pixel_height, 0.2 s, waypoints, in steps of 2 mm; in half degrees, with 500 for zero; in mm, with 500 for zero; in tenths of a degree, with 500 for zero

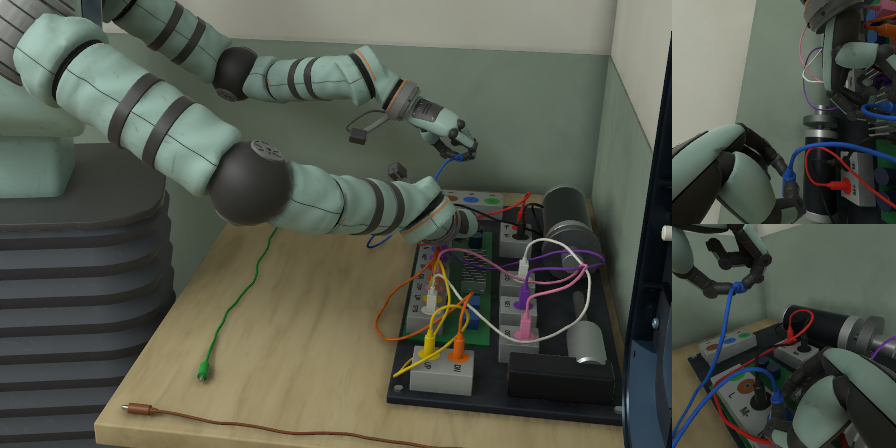R 163 586 1291, -23 68 70, 96 2 29, 1, tips 15 29 91, 15 48 93, 6 37 55. L 201 486 1365, 58 78 23, -66 28 70, 3, tips 15 -27 91, 15 -47 92, 6 -37 53. Base. Camera 1484, 0 40 92, 100 -1 0

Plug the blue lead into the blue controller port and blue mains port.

R440237449499500499506t500496499i499506498m499501505 L465157499500500500497t502481488i505518485m500500500 B500500500
